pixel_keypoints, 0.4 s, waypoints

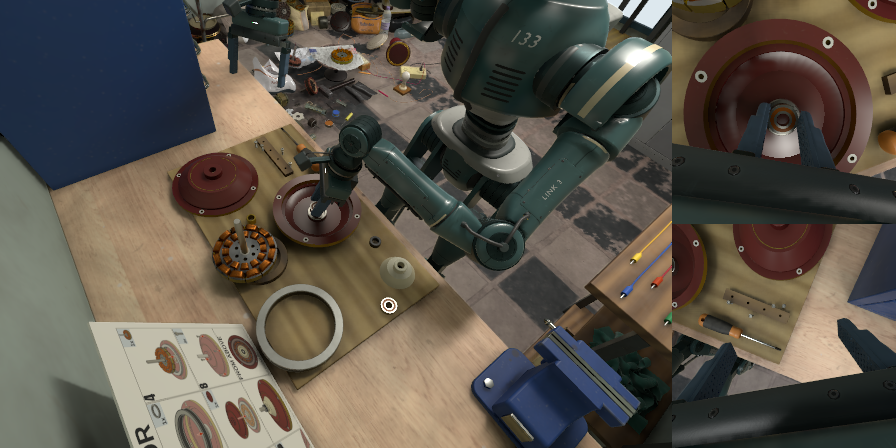R -180 -342 801, -19 80 57, -93 -33 14, 110. L -42 -44 774, -41 53 74, -6 -82 56, 31. Base. Camera 667, 8 -57 -82

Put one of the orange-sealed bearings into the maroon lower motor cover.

L503423514480463509480485517 B500500500
